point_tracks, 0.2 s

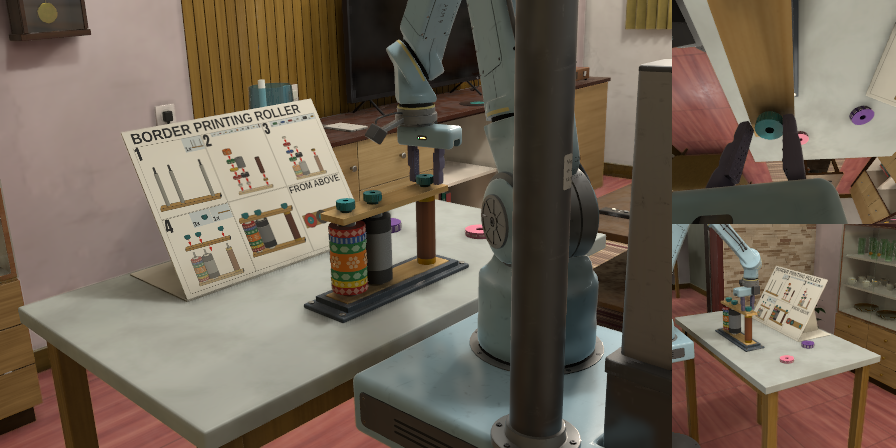R 140 -85 1309, 5 95 30, -78 -15 61, 36. Base. Camera 489, -5 -95 -30
0: (415.0, 103.5, 1.273)
1: (430.4, 175.1, 1.292)
2: (402.9, 171.6, 1.326)
base: (0.000, 0.000, 0.000)

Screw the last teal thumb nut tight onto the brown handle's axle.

0: (413.4, 104.1, 1.268)
1: (431.3, 174.2, 1.297)
2: (398.6, 174.3, 1.309)
